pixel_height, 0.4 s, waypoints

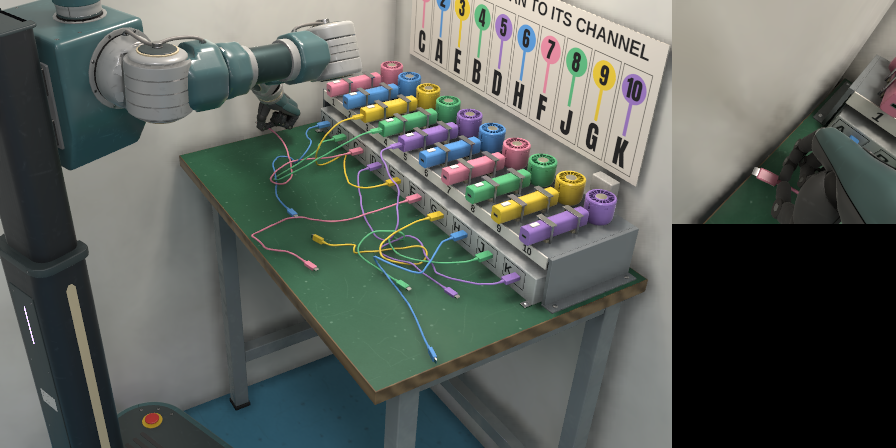R -157 862 1706, -31 94 11, 66 13 74, 0, tips 18 39 106, 20 53 108, 7 44 65, -9 40 58, -21 40 53. Base. Camera 892, 0 55 83, 100 0 0

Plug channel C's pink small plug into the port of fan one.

R263102105512533512501t502512493i502489492m500501497r500501499l500502498 B500500500
